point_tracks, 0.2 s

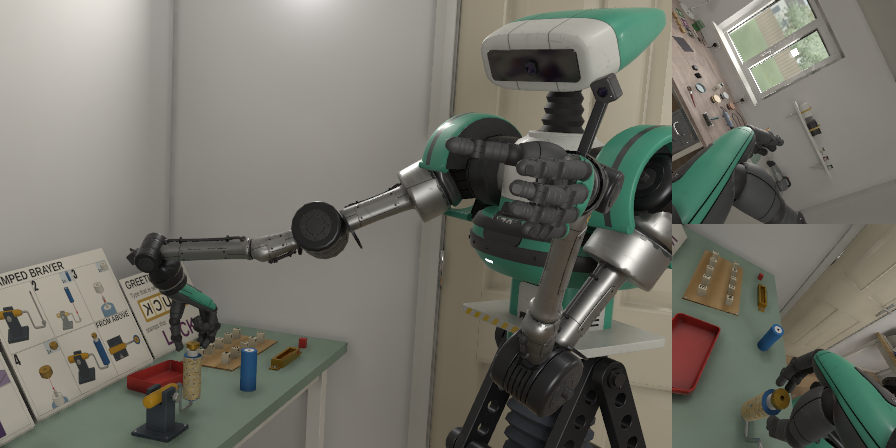R -294 240 1706, -6 99 14, 75 -4 66, 37, tips 15 21 124, 24 73 126, 6 73 125, -10 40 66, -21 39 59. L 136 -56 738, -90 -14 -41, -36 -29 89, 96, tips 15 12 123, 21 -106 124, 4 -106 125, -13 -107 122, -28 -104 102. Base. Camera 658, 5 -99 -15
0: (192.6, 283.6, 1.689)
1: (177.9, 343.3, 1.687)
2: (202.5, 339.5, 1.724)
3: (0.015, 0.021, 0.124)
4: (0.024, 0.073, 0.126)
5: (0.006, 0.073, 0.125)
6: (-0.010, 0.040, 0.066)
7: (-0.021, 0.039, 0.059)
10: (596.0, 180.5, 0.787)
11: (457.8, 145.0, 0.789)
12: (526.6, 175.0, 0.686)
13: (0.015, 0.012, 0.123)
14: (0.021, -0.106, 0.124)
15: (0.004, -0.106, 0.125)
16: (-0.013, -0.107, 0.122)
17: (-0.028, -0.104, 0.102)
base: (0.000, 0.000, 0.000)

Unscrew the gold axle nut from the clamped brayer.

0: (192.7, 283.4, 1.690)
1: (178.1, 343.3, 1.687)
2: (202.8, 339.4, 1.725)
3: (0.015, 0.020, 0.124)
7: (-0.022, 0.039, 0.059)
10: (596.5, 180.7, 0.786)
11: (458.3, 145.2, 0.789)
12: (527.3, 175.3, 0.686)
base: (0.000, 0.000, -0.001)
